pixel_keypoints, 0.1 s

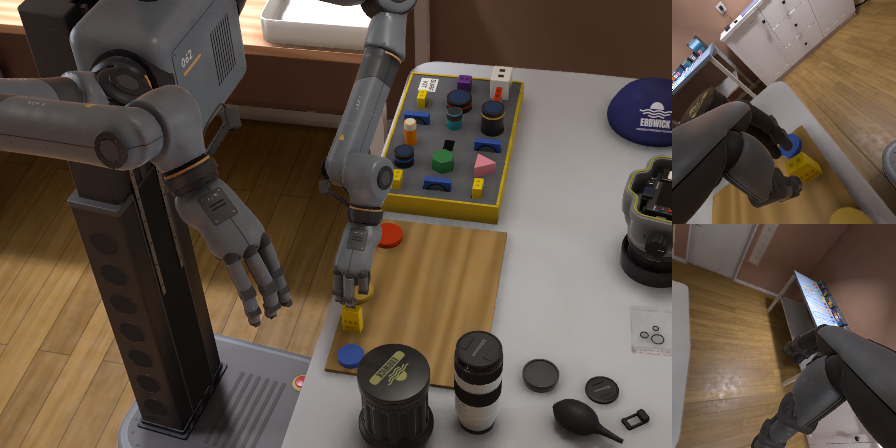R -108 65 1279, 7 72 69, 64 50 -59, 96, tips 17 -13 122, 29 106 123, 6 107 125, -18 107 121. L 28 120 1922, 7 72 69, 28 -68 68, 33, tips 16 -22 123, 26 -71 125, 6 -72 125, -13 -40 67. Base. Camera 1517, -7 -72 -69

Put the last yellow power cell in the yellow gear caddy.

R399468500 L509539499516593498509620499t500500500i500500500m500500500r500500500 B500500500
